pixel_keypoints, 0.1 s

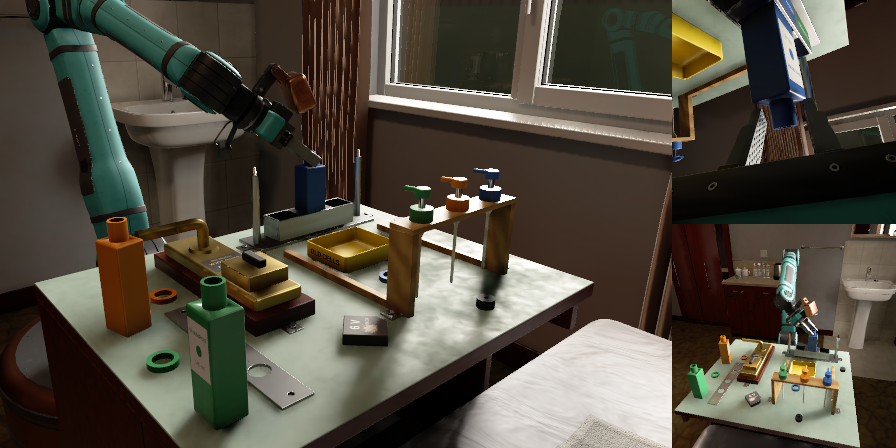R -51 -126 1091, 71 50 49, -38 -30 87, 40. Camera 386, 1 -95 -33

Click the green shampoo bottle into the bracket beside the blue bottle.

R422336498478397498467389498
